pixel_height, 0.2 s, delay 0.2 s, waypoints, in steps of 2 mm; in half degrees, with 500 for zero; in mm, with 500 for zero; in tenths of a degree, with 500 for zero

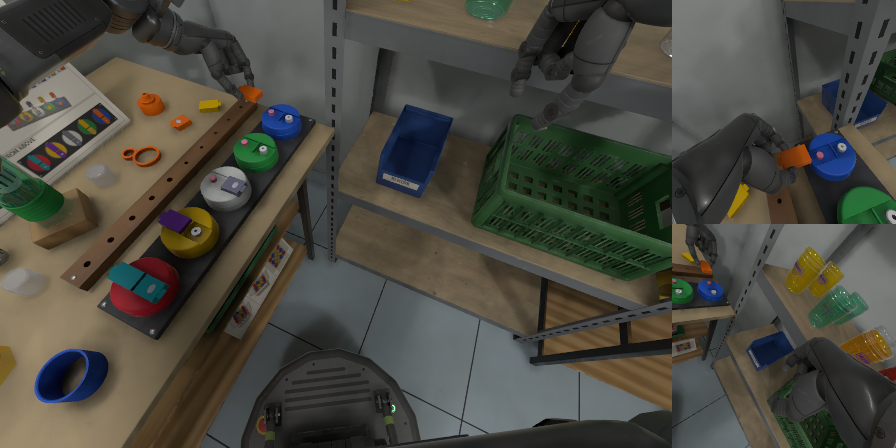R 213 184 263, 0 100 0, -11 0 99, 24, tips 15 20 124, 15 74 126, 6 43 74, -10 40 66, -21 39 59. L -183 351 526, 38 91 -18, -41 0 -91, 14, tips 16 -26 124, 16 -66 126, 7 -44 64, -10 -42 57, -21 -41 52. Base. Camera 1232, 2 86 50, 100 -2 0

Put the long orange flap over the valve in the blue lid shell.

R530099524500500500499t500500500i500501500m500500500r500500500l500500500 L252091440500500500486t500494499i501506499m500500500r500499499l501499500 B500500500
